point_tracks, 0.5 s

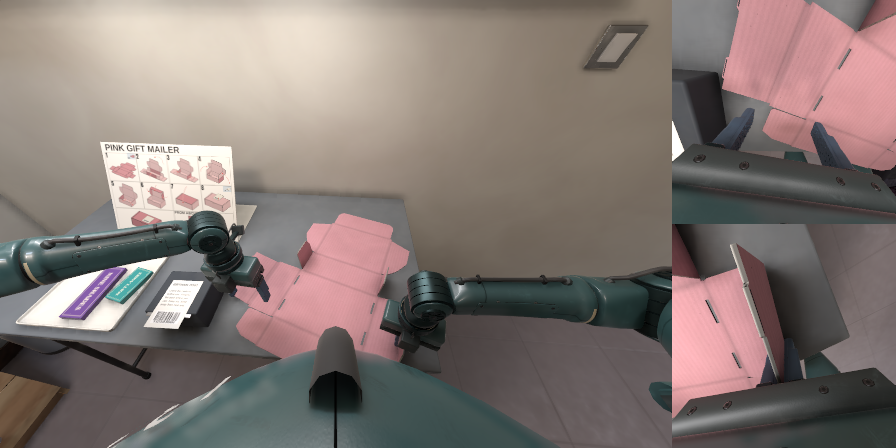R 146 263 501, -1 72 70, 93 27 -27, 4. L -210 167 540, 9 73 67, 98 7 -20, 80. Base. Head 0 44. Camera 565, 0 -72 -69
0: (413.9, 317.9, 0.418)
1: (395.1, 338.5, 0.504)
2: (405.7, 342.8, 0.498)
10: (227.5, 261.6, 0.459)
11: (266.9, 295.2, 0.530)
12: (229.6, 289.6, 0.550)
base: (0.000, 0.000, 0.000)
head: (-0.001, 0.768)

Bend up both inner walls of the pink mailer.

0: (416.8, 288.9, 0.461)
1: (400.0, 313.3, 0.546)
2: (408.5, 315.3, 0.542)
10: (229.5, 245.6, 0.497)
11: (266.8, 276.9, 0.572)
12: (230.3, 275.6, 0.585)
